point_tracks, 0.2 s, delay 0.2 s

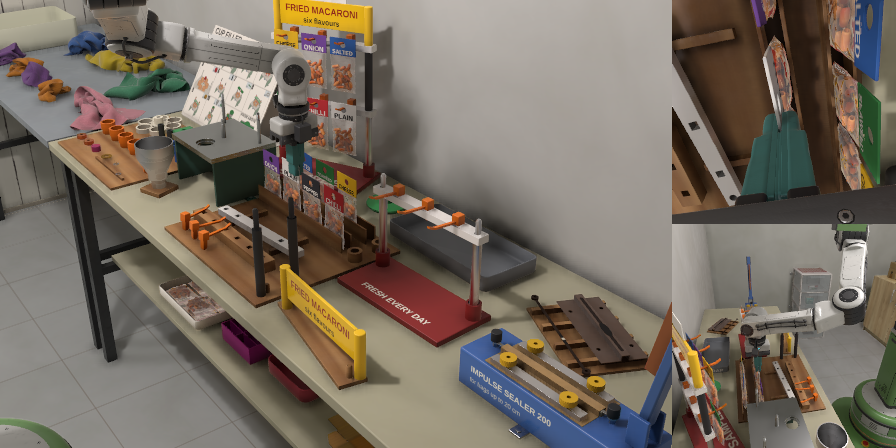R -88 -122 1870, 2 89 46, 82 -28 50, 1. Base. Camera 882, -2 -89 -46
0: (292.6, 116.2, 1.816)
1: (290.9, 168.9, 1.865)
2: (298.9, 166.6, 1.876)
base: (0.000, 0.000, 0.000)

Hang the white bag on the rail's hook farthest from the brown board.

0: (290.7, 80.1, 1.780)
1: (289.3, 134.6, 1.829)
2: (297.1, 132.6, 1.840)
